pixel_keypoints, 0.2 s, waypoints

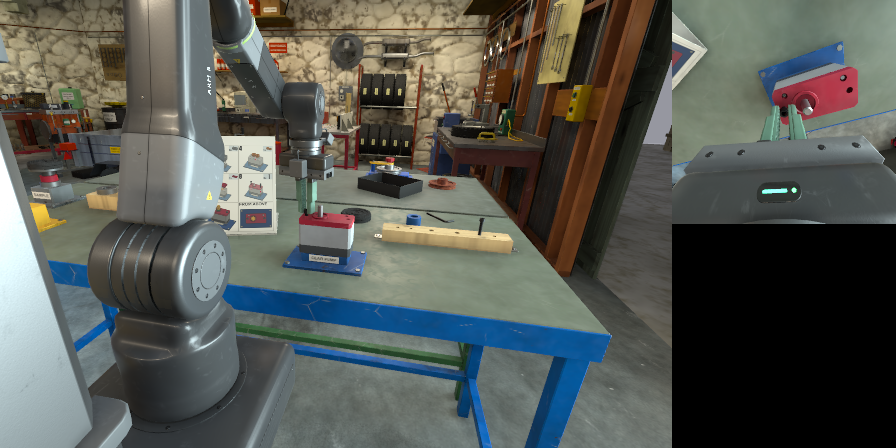R -67 -38 759, -2 93 36, 91 17 -38, 12. Base. Camera 367, 2 -93 -36

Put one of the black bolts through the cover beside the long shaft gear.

R470396499469473502472477497 B500500500
